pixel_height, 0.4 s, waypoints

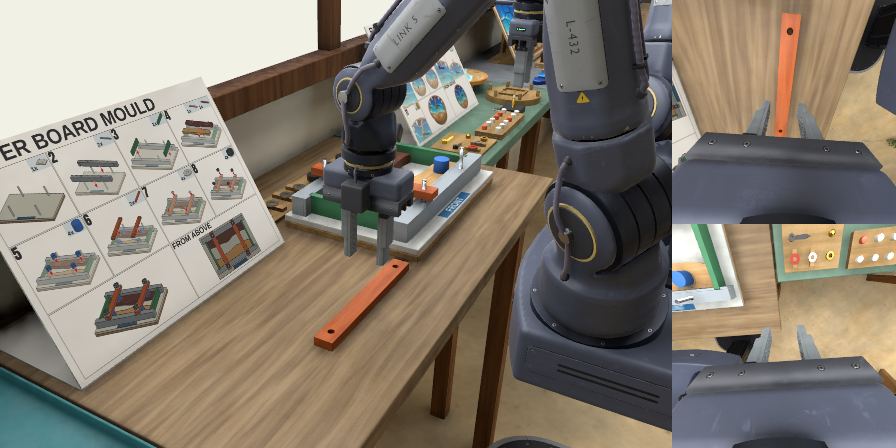R 380 322 1301, 0 100 0, 50 0 87, 36. L 42 426 765, 0 100 0, 86 0 -50, 39. Base. Camera 515, 0 45 89, 100 0 0

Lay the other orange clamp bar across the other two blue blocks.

R521078193 L365293017500501500500 B500500500
